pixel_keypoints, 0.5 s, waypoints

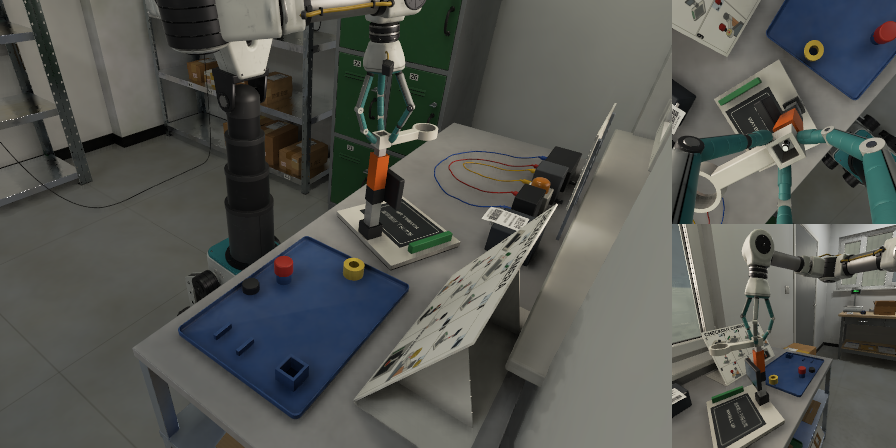R 104 -196 969, 4 82 57, -86 -25 43, 32, tips 0 -21 199, 18 12 199, -20 13 199. Base. Camera 1407, 6 -82 -56

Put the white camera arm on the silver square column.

R548302511552383516537378507t499513496i487492496m518485493 B500500500
